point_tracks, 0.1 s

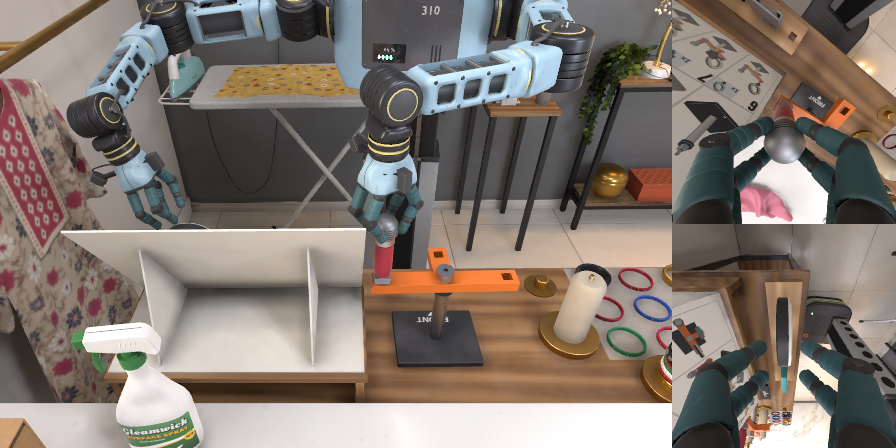R -331 -23 969, 36 74 57, 1 -61 79, 34, tips 19 -25 132, 19 25 131, -19 25 131, -19 -25 131. L 79 2 793, 3 79 62, 84 -35 41, 21, tips 19 19 130, 19 -18 130, -19 -19 130, -19 20 130. Base. Camera 780, -2 -79 -61
0: (130.0, 161.9, 0.900)
1: (162.7, 219.5, 0.947)
2: (170.4, 203.1, 0.990)
3: (0.019, -0.025, 0.132)
4: (0.019, 0.025, 0.131)
5: (-0.019, 0.025, 0.131)
6: (-0.019, -0.025, 0.131)
10: (386.8, 159.8, 0.719)
11: (394.1, 219.9, 0.802)
12: (373.4, 228.9, 0.785)
13: (0.019, 0.019, 0.130)
14: (0.019, -0.018, 0.130)
15: (-0.019, -0.019, 0.130)
16: (-0.019, 0.020, 0.130)
base: (0.000, 0.000, 0.000)

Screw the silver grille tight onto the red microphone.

10: (386.7, 160.2, 0.720)
11: (390.7, 221.7, 0.799)
12: (376.9, 227.6, 0.788)
13: (0.018, 0.019, 0.130)
14: (0.019, -0.017, 0.130)
15: (-0.019, -0.018, 0.130)
16: (-0.019, 0.019, 0.130)
